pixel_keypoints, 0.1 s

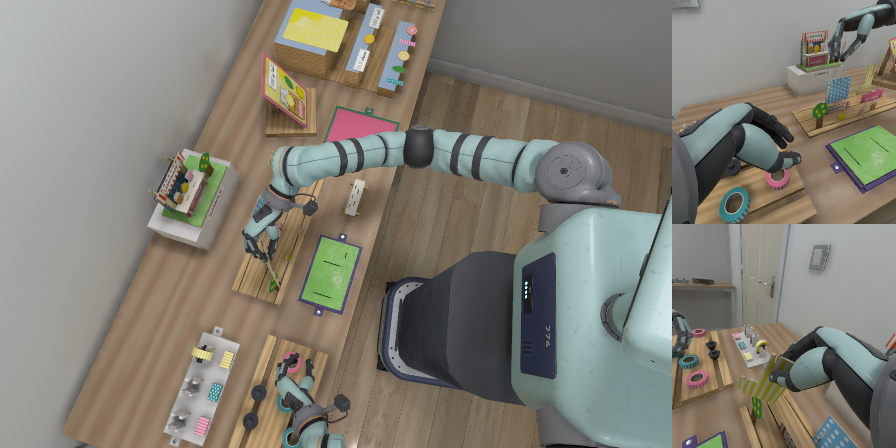R -146 66 800, 10 81 57, -93 28 -23, 0, tips 13 33 104, 18 44 105, 3 46 105. L -72 286 795, 19 -37 91, 95 29 -8, 15, tips 12 -26 105, 18 -53 105, 4 -53 105. Base. Camera 1809, 0 -28 -96

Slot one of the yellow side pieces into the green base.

R426477511444546507436552505t501504499i500497499m500499499 L447772500474708500456698500t500500500i500500500m500500500 B500500500
